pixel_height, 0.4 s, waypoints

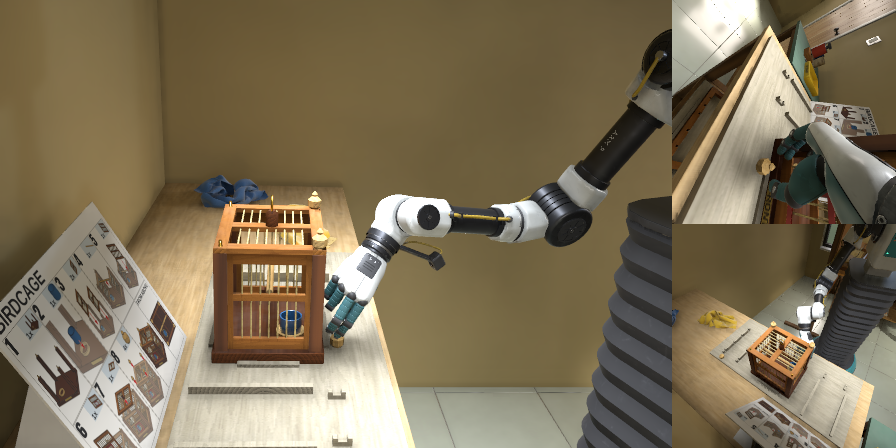R 34 558 1010, -45 88 12, -25 0 -97, 37, tips 15 21 124, 24 73 126, 7 73 125, -10 40 66, -21 39 60. Base. Camera 621, 2 34 94, 100 -5 0

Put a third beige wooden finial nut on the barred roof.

R337337030t500500500i500500500r500500500l499500500 B500500500
